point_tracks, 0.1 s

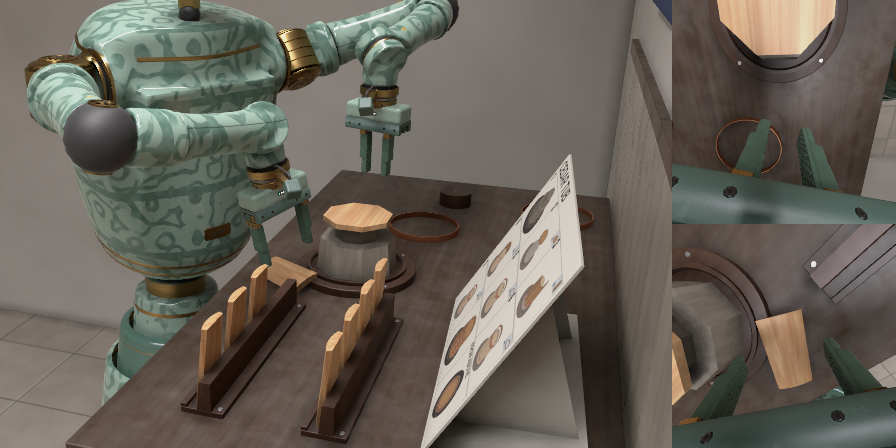R -83 38 1319, 17 88 44, -73 41 -55, 80. L 74 -105 1463, -3 93 37, -85 -21 48, 30. Base. Camera 586, 2 -93 -36
0: (270.3, 180.8, 1.267)
1: (307.4, 233.5, 1.346)
2: (262.0, 259.0, 1.291)
10: (377.8, 102.4, 1.418)
11: (363.2, 163.8, 1.475)
12: (386.8, 168.7, 1.451)
base: (0.000, 0.000, 0.000)

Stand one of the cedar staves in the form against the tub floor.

0: (268.2, 184.7, 1.278)
1: (304.1, 237.3, 1.358)
2: (259.0, 262.2, 1.302)
10: (377.9, 102.4, 1.419)
11: (363.2, 163.8, 1.475)
12: (386.8, 168.7, 1.451)
